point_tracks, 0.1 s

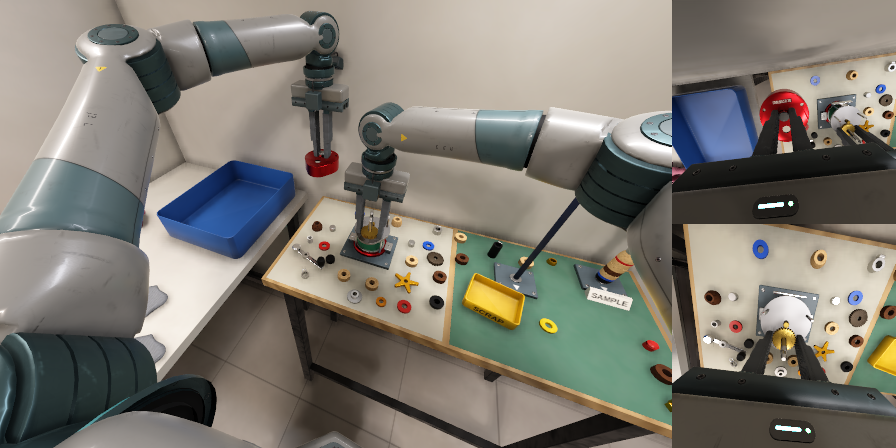R 85 14 641, 0 74 68, 93 25 -27, 42. L -37 -196 696, 0 74 68, 93 25 -27, 19. Base. Camera 1319, 0 -74 -68
0: (374.0, 189.0, 0.560)
1: (357.2, 225.4, 0.649)
2: (381.2, 231.8, 0.632)
10: (319.4, 104.4, 0.615)
11: (327.8, 152.0, 0.691)
12: (314.8, 149.5, 0.701)
base: (0.000, 0.000, 0.000)

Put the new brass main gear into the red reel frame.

0: (374.2, 189.1, 0.560)
1: (359.3, 226.0, 0.649)
2: (379.4, 231.4, 0.634)
10: (319.5, 104.3, 0.615)
11: (324.7, 151.3, 0.693)
12: (318.0, 150.1, 0.699)
